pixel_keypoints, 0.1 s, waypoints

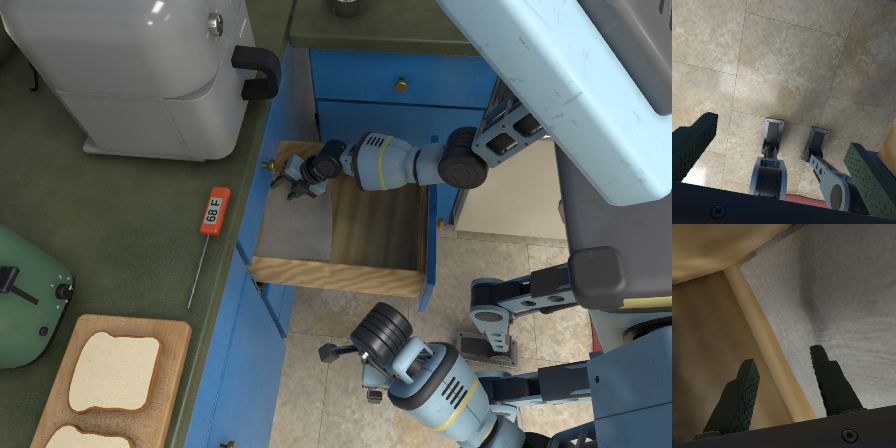R -140 -89 1223, -63 30 71, 74 51 44, 45. L 77 264 864, 5 49 87, 12 -87 48, 110. Camera 1569, -5 -49 -87

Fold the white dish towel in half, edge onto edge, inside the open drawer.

R480420487443435488462456488 L542684500542658500537764500
